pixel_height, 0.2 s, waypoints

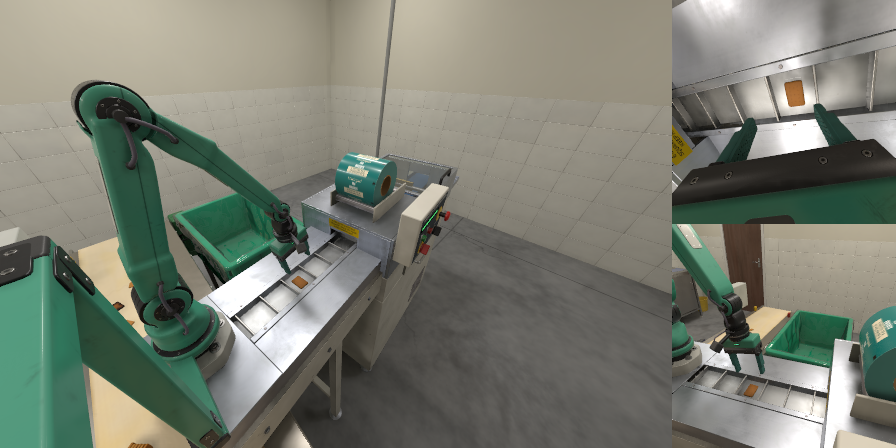R -127 523 539, 13 98 14, -61 19 -77, 80. Camera 606, 0 57 82, 100 0 0

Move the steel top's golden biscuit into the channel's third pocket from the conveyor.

R296254106508500493500
